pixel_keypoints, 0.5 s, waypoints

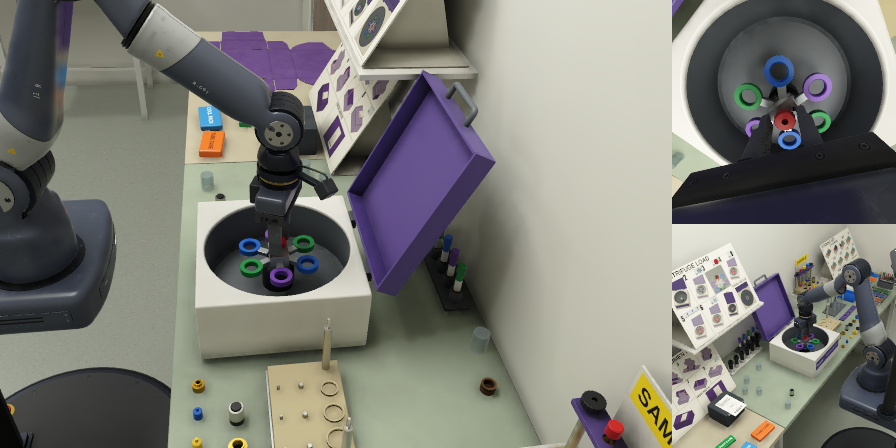R -95 27 1036, -6 79 61, -21 59 -78, 34. Base. Camera 792, 6 -79 -61

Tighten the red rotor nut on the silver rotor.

R443434501446513494439533507 B500500500
